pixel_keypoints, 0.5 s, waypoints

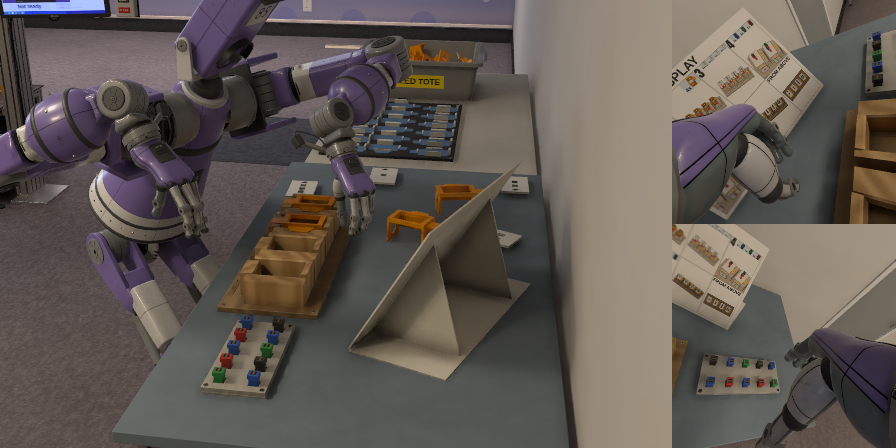R -271 -8 1544, 0 92 39, 76 25 -60, 96, tips 15 -12 123, 21 106 124, 4 106 125, -13 107 122. L 28 2 1824, -2 92 40, -52 -35 78, 28, tips 15 -26 124, 24 -68 125, 6 -68 125, -10 -40 66. Base. Camera 843, 0 -92 -39

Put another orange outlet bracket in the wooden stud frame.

R338392500321479500365504500t500500500i500500500m500500500r500500500 L527400529528473532524488526t500500500i500500500m500500500r500500500 B500500500
